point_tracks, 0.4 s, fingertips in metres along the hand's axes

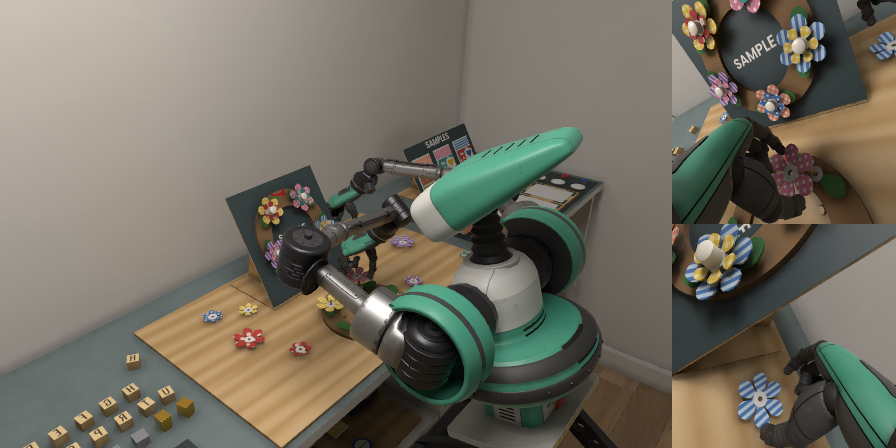R 13 14 1674, 2 89 45, -100 1 3, 45, tips 15 6 124, 15 88 126, 7 44 74, -10 40 66, -22 39 59. L 53 125 1415, 2 89 45, 96 12 -27, 36, tips 15 -11 125, 15 -81 126, 6 -43 71, -10 -41 63, -21 -40 57. Base. Camera 829, -2 -89 -45
0: (338.5, 191.2, 1.620)
1: (349.8, 227.4, 1.673)
2: (328.4, 227.5, 1.675)
3 thumb: (0.015, 0.006, 0.124)
4 index: (0.015, 0.088, 0.126)
5 middle: (0.007, 0.044, 0.074)
6 ring: (-0.010, 0.040, 0.066)
7 little: (-0.022, 0.039, 0.059)
10: (355.6, 230.3, 1.361)
11: (366.1, 273.2, 1.408)
12: (345.2, 270.2, 1.423)
13 thumb: (0.015, -0.011, 0.125)
14 index: (0.015, -0.081, 0.126)
15 middle: (0.006, -0.043, 0.071)
16 ring: (-0.010, -0.041, 0.063)
17 little: (-0.021, -0.040, 0.057)
base: (0.000, 0.000, 0.000)

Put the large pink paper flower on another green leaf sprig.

0: (338.6, 191.4, 1.620)
1: (349.9, 227.6, 1.673)
2: (328.5, 227.7, 1.675)
4 index: (0.015, 0.087, 0.126)
5 middle: (0.007, 0.044, 0.073)
7 little: (-0.021, 0.039, 0.059)
10: (357.6, 232.2, 1.381)
11: (367.2, 274.4, 1.428)
12: (347.9, 271.5, 1.442)
13 thumb: (0.015, -0.013, 0.125)
14 index: (0.015, -0.078, 0.126)
16 ring: (-0.010, -0.041, 0.062)
17 little: (-0.021, -0.040, 0.056)
